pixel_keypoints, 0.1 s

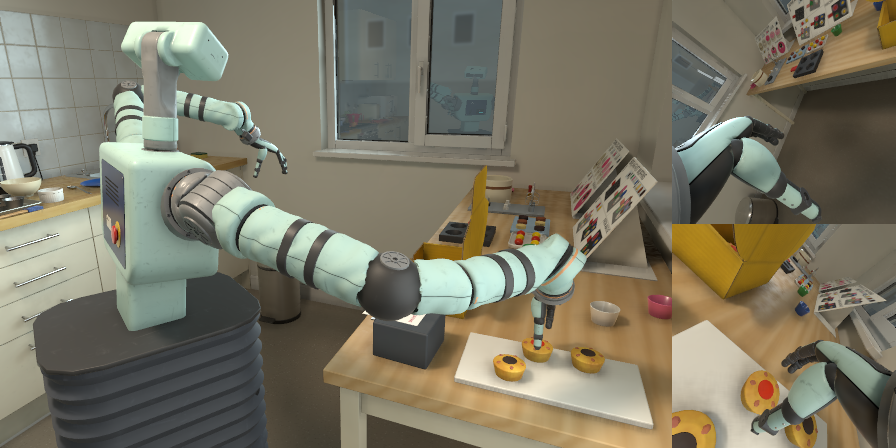R 381 201 863, 2 96 30, 50 -27 82, 70, tips 13 -2 105, 18 81 105, 3 81 105. L -202 -158 1434, 2 96 29, -83 18 -53, 81, tips 13 10 103, 18 -89 104, 3 -90 105. Base. Camera 515, -2 -96 -29

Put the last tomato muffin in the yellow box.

R708585508697688511703657505t500504500i500494500m500495500 L432364500
